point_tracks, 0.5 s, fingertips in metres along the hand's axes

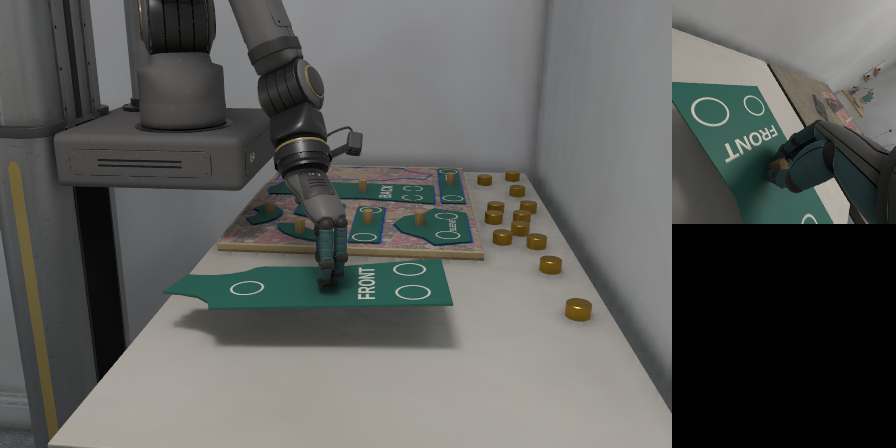R -10 54 779, 0 95 31, 29 29 -91, 9, tips 13 28 105, 18 50 105, 3 49 105. Base. Camera 365, 0 -95 -31
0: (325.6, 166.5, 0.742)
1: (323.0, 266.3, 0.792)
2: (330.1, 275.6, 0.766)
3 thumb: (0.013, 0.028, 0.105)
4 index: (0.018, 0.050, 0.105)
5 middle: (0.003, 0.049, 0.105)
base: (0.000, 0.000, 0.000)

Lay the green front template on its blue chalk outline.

0: (363.7, 139.3, 0.824)
1: (357.4, 232.8, 0.868)
2: (368.2, 236.8, 0.854)
3 thumb: (0.013, 0.035, 0.103)
4 index: (0.017, 0.045, 0.104)
5 middle: (0.003, 0.047, 0.104)
